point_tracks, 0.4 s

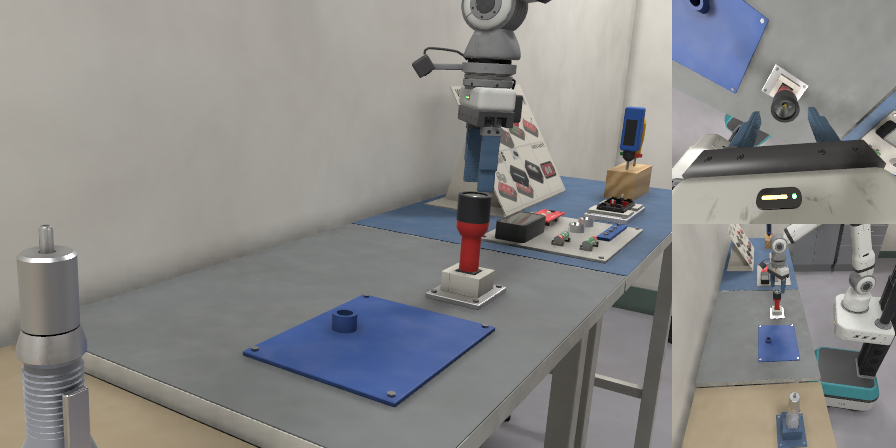R 193 -62 965, -5 97 23, -5 -23 97, 68. Camera 1121, 4 -97 -23
0: (486.2, 86.6, 0.937)
1: (485.9, 182.6, 0.922)
2: (469.9, 171.6, 1.007)

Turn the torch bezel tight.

0: (522.2, 31.2, 0.900)
1: (523.5, 130.5, 0.881)
2: (502.0, 123.2, 0.973)
